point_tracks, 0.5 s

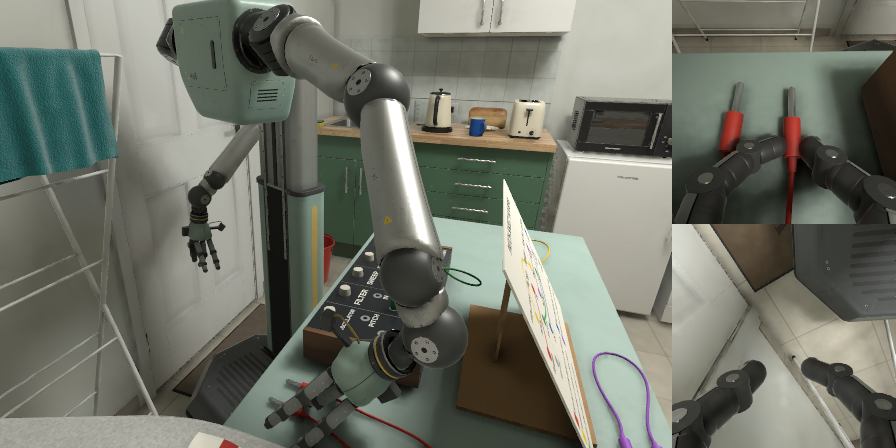R -490 128 1453, -14 94 31, 69 32 -65, 25, tips 0 -22 145, 23 102 129, 0 20 147, -23 102 129. L -30 254 625, -64 52 57, 47 -32 82, 8, tips 0 20 145, 23 -92 137, 0 -6 146, -23 -103 128. Base. Camera 1281, 1 -93 -36
0: (197.7, 227.3, 1.415)
1: (193.6, 256.7, 1.467)
2: (199.5, 261.5, 1.438)
3: (0.000, -0.022, 0.145)
4: (0.023, 0.102, 0.129)
5: (0.000, 0.020, 0.147)
6: (-0.023, 0.102, 0.129)
10: (369.0, 364.2, 0.557)
11: (319.7, 383.6, 0.637)
12: (310.3, 395.6, 0.614)
13: (0.000, 0.020, 0.145)
14: (0.023, -0.092, 0.137)
15: (0.000, -0.006, 0.146)
16: (-0.023, -0.103, 0.128)
base: (0.000, 0.000, 0.000)

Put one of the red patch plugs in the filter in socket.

0: (197.7, 227.3, 1.413)
1: (193.5, 256.7, 1.466)
2: (199.5, 261.5, 1.436)
5: (0.000, 0.021, 0.147)
10: (367.6, 344.8, 0.547)
11: (317.2, 370.8, 0.623)
12: (310.2, 379.3, 0.606)
13: (0.000, 0.006, 0.140)
14: (0.023, -0.079, 0.145)
15: (0.000, 0.009, 0.138)
16: (-0.023, -0.095, 0.135)
